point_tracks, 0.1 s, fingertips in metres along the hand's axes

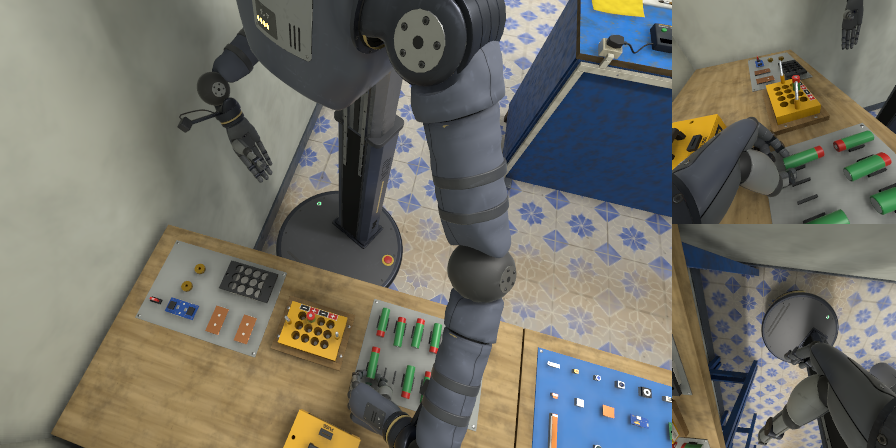R -193 -135 929, 62 79 3, -20 13 97, 96, tips 15 -12 123, 21 106 124, 4 106 125, -13 107 122, -28 104 102. L 74 324 763, 13 -4 99, 96 24 -12, 7, tips 15 -31 124, 15 -64 125, 7 -43 74, -10 -40 66, -21 -39 60. Base. Camera 847, -1 -44 -90
0: (231.3, 133.9, 0.926)
1: (260.3, 164.3, 0.873)
2: (260.3, 176.4, 0.986)
3 thumb: (0.015, -0.012, 0.123)
4 index: (0.021, 0.106, 0.124)
5 middle: (0.004, 0.106, 0.125)
6 ring: (-0.013, 0.107, 0.122)
7 little: (-0.028, 0.104, 0.102)
10: (367.4, 406.5, 0.644)
11: (376.1, 377.6, 0.761)
12: (363.8, 373.9, 0.764)
13 thumb: (0.015, -0.031, 0.124)
14 index: (0.015, -0.064, 0.125)
15 middle: (0.007, -0.043, 0.074)
16 ring: (-0.010, -0.040, 0.066)
17 little: (-0.021, -0.039, 0.060)
base: (0.000, 0.000, 0.000)

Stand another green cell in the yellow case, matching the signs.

0: (231.3, 133.9, 0.926)
1: (260.3, 164.3, 0.873)
2: (260.4, 176.3, 0.986)
10: (367.5, 406.2, 0.645)
11: (375.9, 377.4, 0.763)
12: (364.3, 373.9, 0.766)
13 thumb: (0.014, -0.031, 0.124)
14 index: (0.015, -0.063, 0.125)
16 ring: (-0.010, -0.040, 0.065)
17 little: (-0.021, -0.039, 0.059)
